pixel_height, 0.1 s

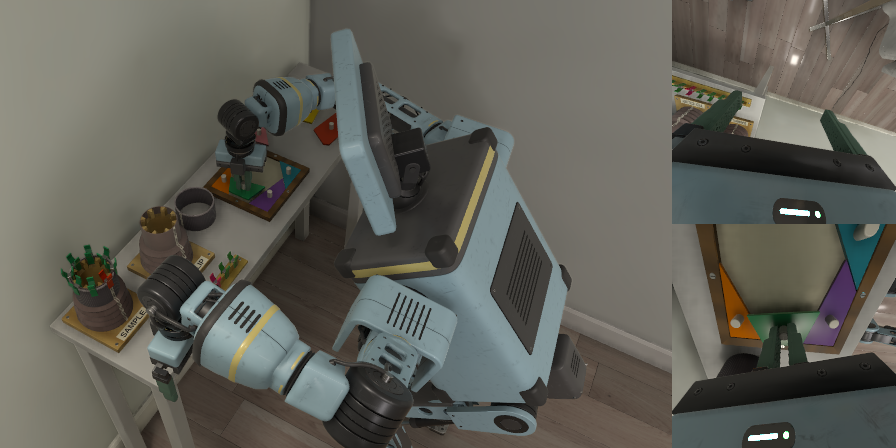R -166 1226 1133, 0 100 0, 99 0 -14, 11. L -185 985 519, 0 100 0, -37 0 -93, 110. Base. Camera 1267, 4 77 64, 100 -5 0

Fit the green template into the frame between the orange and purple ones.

R243184038500500500489 L189361281 B500500500
